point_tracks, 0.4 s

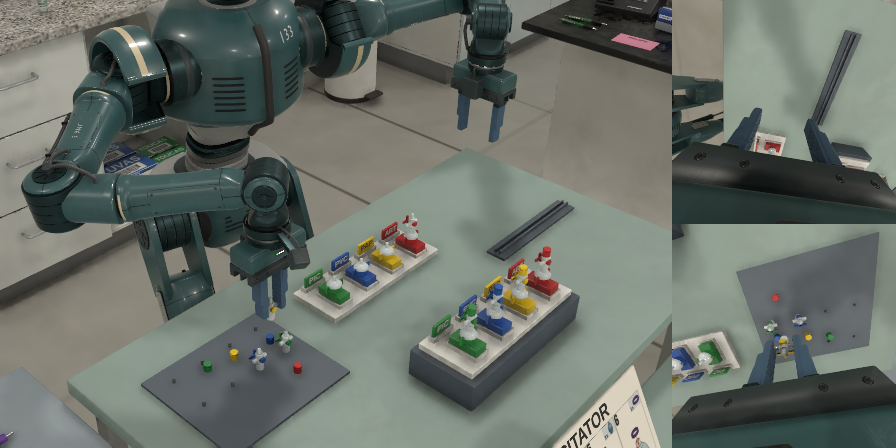R -98 121 1339, -1 84 54, -68 39 -62, 25. L 266 -178 1663, -2 84 54, 73 38 -57, 60. Base. Camera 946, 1 -84 -55
0: (267.2, 237.1, 1.275)
1: (280.3, 297.0, 1.353)
2: (258.7, 310.2, 1.325)
10: (484.4, 67.7, 1.598)
11: (495.2, 134.8, 1.640)
12: (459.9, 120.9, 1.686)
base: (0.000, 0.000, 0.000)

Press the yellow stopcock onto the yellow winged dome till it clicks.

0: (321.7, 201.8, 1.356)
1: (329.2, 261.2, 1.432)
2: (313.8, 270.6, 1.410)
10: (484.4, 67.7, 1.598)
11: (495.2, 134.7, 1.640)
12: (459.9, 120.9, 1.686)
